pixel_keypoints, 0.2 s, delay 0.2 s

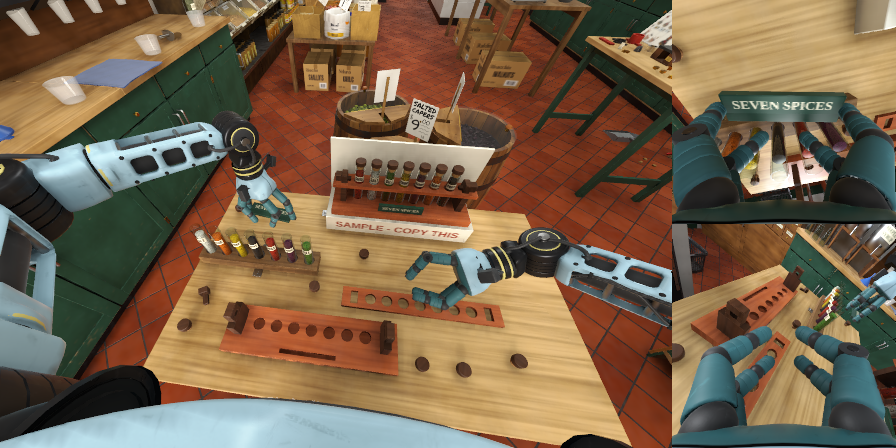R 158 119 476, -91 31 26, -29 -95 11, 23, tips 19 -20 130, 19 20 130, -19 19 129, -19 -19 130. L -176 -21 609, 5 67 74, 94 22 -27, 112, tips 18 64 130, 19 -67 129, -19 -25 130, -19 26 130. Base. Head 7 52. Camera 588, 0 -61 -79

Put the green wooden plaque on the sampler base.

R617487498567546515555521463t500499501i500502501m500502501r500497501 L436427321476501341439470386t500481504i500528505m500500499r500500500 B500500500
